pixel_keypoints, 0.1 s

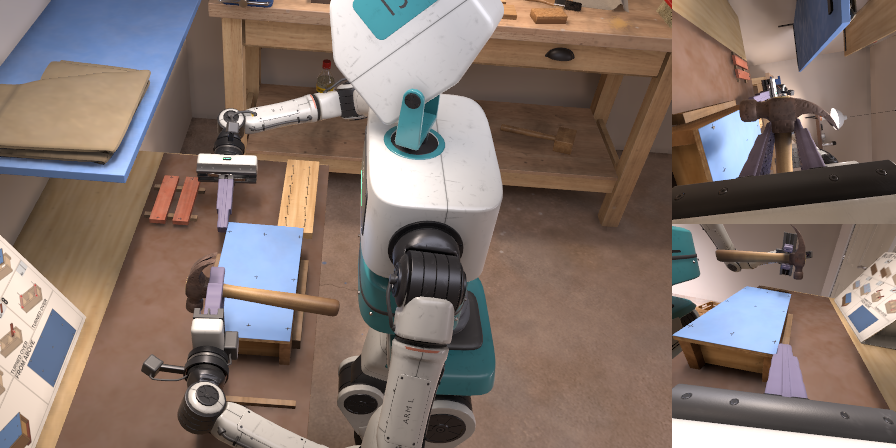R -240 2 1555, 0 88 -47, -100 -3 -6, 0. L -206 101 1283, -3 -67 75, 6 -75 -66, 30. Base. Camera 1974, 6 -75 -66

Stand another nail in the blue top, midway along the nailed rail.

R391425500391497500382497500 L375663499382578507383590492 B500500500
